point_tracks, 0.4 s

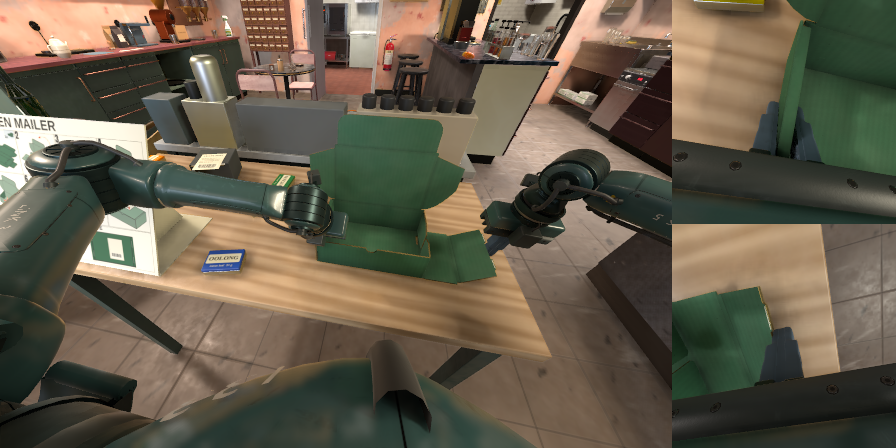R 337 56 492, -4 61 79, 98 19 -10, 0. L -22 17 547, 12 20 97, 98 14 -15, 14. Base. Head 11 43. Camera 410, 0 -73 -68
0: (527.8, 213.1, 0.397)
1: (483.7, 247.4, 0.493)
2: (493.2, 249.2, 0.491)
10: (316.2, 219.4, 0.430)
11: (332.7, 231.0, 0.544)
12: (319.2, 229.0, 0.549)
base: (0.000, 0.000, 0.000)
head: (0.200, 0.750)

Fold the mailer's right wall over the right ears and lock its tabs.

0: (529.5, 204.5, 0.386)
1: (474.1, 238.3, 0.481)
2: (482.6, 241.1, 0.482)
10: (316.9, 222.2, 0.434)
11: (333.0, 232.6, 0.549)
12: (319.6, 230.6, 0.553)
